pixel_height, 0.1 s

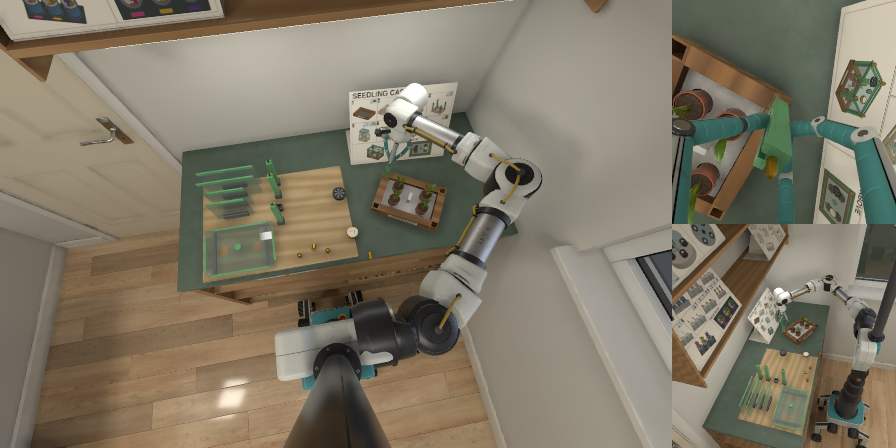R 216 905 620, -1 100 -2, 35 3 94, 11, tips 0 -22 198, 4 5 197, -4 5 196. Base. Camera 1030, 0 93 36, 100 0 0

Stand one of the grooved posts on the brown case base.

R390160119500500500489t500517495i487489493m512488493 B500500500
